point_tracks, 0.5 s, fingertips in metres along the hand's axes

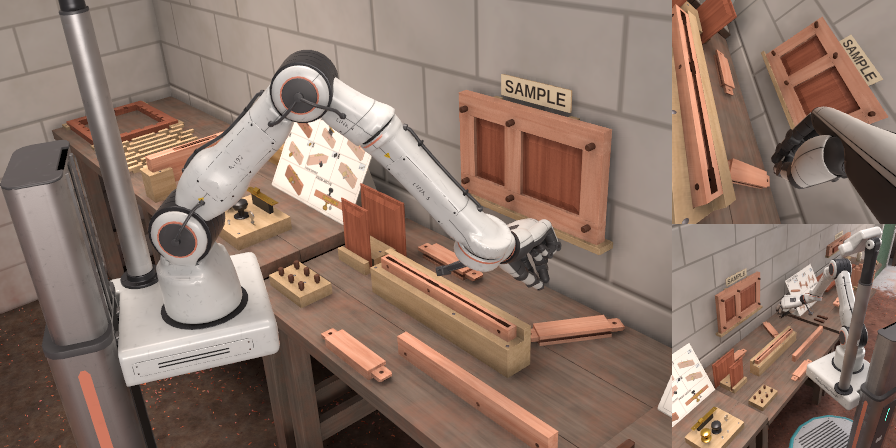R 414 114 1566, 56 66 50, 22 -70 68, 0, tips 21 60 176, 34 73 178, 9 73 178, -14 59 85, -30 57 78. Base. Camera 1044, -10 -88 -46
0: (510.0, 240.6, 1.506)
1: (535.9, 282.0, 1.559)
2: (536.3, 274.8, 1.573)
3 thumb: (0.021, 0.060, 0.176)
4 index: (0.034, 0.073, 0.178)
5 middle: (0.009, 0.073, 0.178)
6 ring: (-0.014, 0.059, 0.085)
7 little: (-0.030, 0.057, 0.078)
base: (0.000, 0.000, 0.000)

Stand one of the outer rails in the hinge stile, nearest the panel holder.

0: (519.6, 245.7, 1.513)
1: (542.3, 295.6, 1.553)
2: (541.5, 272.9, 1.599)
3 thumb: (0.022, 0.031, 0.177)
4 index: (0.035, 0.104, 0.179)
5 middle: (0.010, 0.105, 0.179)
6 ring: (-0.014, 0.055, 0.091)
7 little: (-0.029, 0.056, 0.084)
